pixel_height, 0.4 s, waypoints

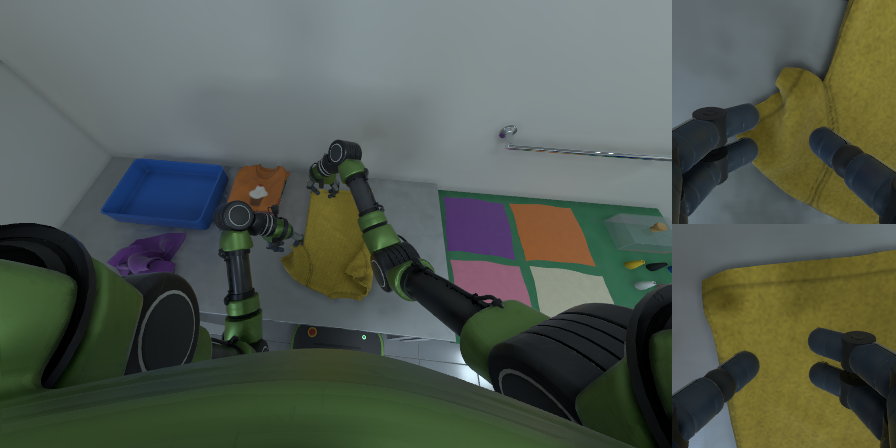R -45 719 514, 0 100 8, 100 1 -7, 29, tips 0 -24 145, 12 23 147, -12 22 147. L -156 701 293, 9 99 5, 99 -10 10, 30, tips 0 24 146, 12 -23 147, -12 -23 147. Base. Head 5 62. Camera 784, 0 88 47, 100 0 0

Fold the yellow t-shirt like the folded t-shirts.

R316187055500498499501t500500500i500501500m500500500 L287249072498499500501t500500500i500499500m500500499 B500500500
